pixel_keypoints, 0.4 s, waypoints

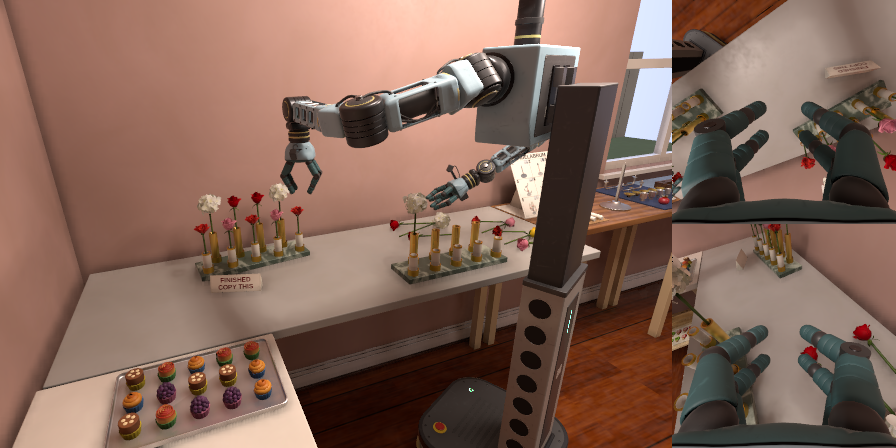R 364 -83 1487, -86 51 10, -2 -23 97, 32, tips 19 -24 131, 19 24 131, -19 24 131, -19 -24 131. L -98 -106 1155, 3 93 35, -99 -2 13, 35, tips 18 25 131, 19 -26 131, -19 -25 131, -19 26 131. Base. Camera 1442, -3 -94 -35

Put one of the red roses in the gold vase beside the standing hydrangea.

R608431554596472546589469551t500500500i500500500m500501500r500500500 L463383500455444501476445500t500501500i500500500m500500500r500500500 B500500500
